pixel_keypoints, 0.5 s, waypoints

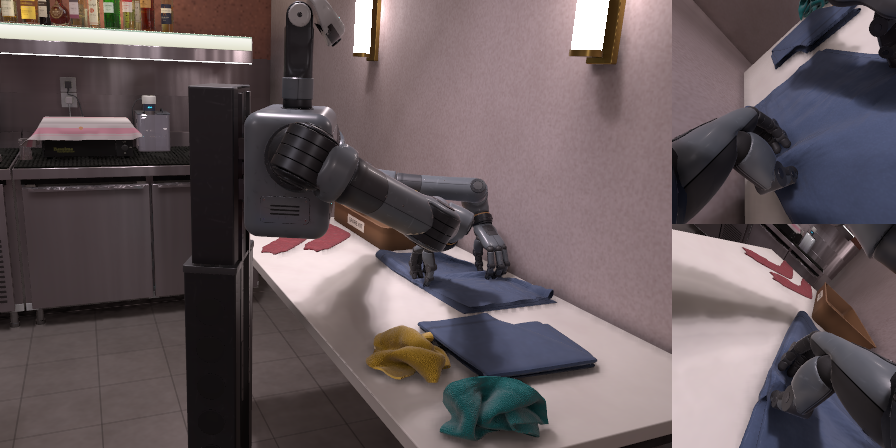R 236 149 1650, -6 96 28, -38 -28 88, 31, tips 17 25 123, 26 72 124, 6 73 124, -15 73 121. L 427 137 1731, -3 97 24, -39 -23 89, 30, tips 17 -25 123, 26 -70 124, 6 -72 124, -15 -71 121. Base. Camera 1367, 4 -97 -25

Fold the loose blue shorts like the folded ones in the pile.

R589521501591589498580577503t500499500i500500500m500500500r500497500 L651512501641568503653577499t500500500i500497501m500498500r500502500 B500500500
